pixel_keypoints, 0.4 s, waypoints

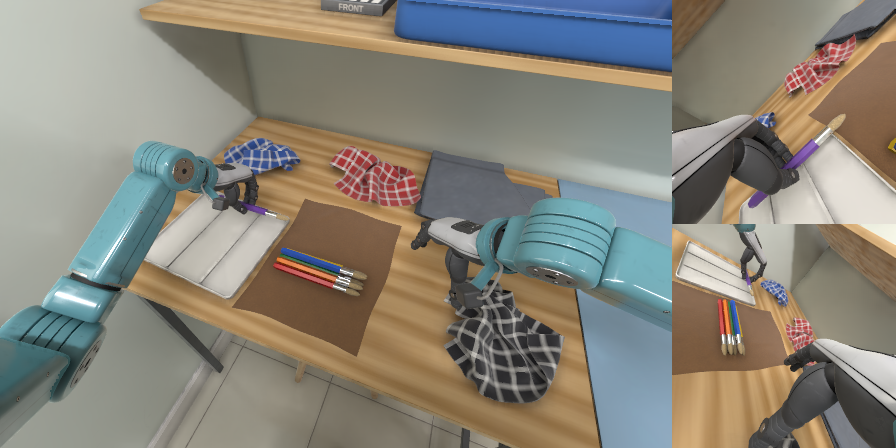R 164 76 494, 0 66 75, -33 -71 62, 96, tips 15 -12 123, 21 106 124, 4 106 125. L -200 -43 675, 2 61 79, -41 73 -55, 10, tips 15 -35 124, 20 -59 125, 4 -60 125. Base. Head 9 49. Camera 1323, 0 -66 -75

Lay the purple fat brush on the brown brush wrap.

R621495500t500500500i500500500m500500500 L447470358454533386459521380t502482494i500512495m500507497 B500500500
